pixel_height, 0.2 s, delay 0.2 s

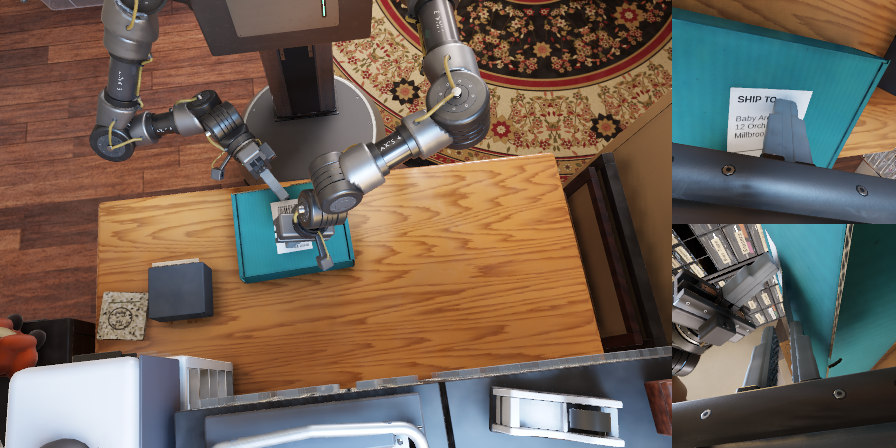R -145 1068 389, 63 18 -75, -4 98 21, 13. L -126 1080 286, -37 93 -6, -91 -38 -14, 0. Base. Camera 1160, -3 96 29, 100 3 0

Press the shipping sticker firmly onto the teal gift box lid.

R271189094494491499500 L290241078500500500500
